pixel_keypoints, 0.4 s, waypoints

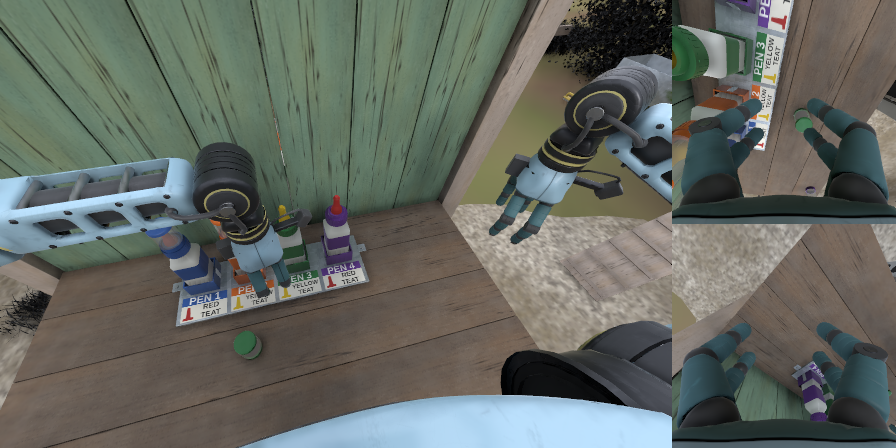R 329 -12 482, -1 61 79, -49 69 -54, 67, tips 19 -42 131, 19 42 131, -19 42 131, -19 -42 131. L -120 86 461, 1 60 80, 44 72 -54, 46, tips 19 32 131, 19 -31 131, -19 -32 131, -19 31 131. Base. Camera 613, 0 -61 -79

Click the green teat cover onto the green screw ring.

R713415500674466503668515496t500499500i500500500m500500500r500500500 L376628529412683526391640515i500499500m500500500r500501500 B500500500
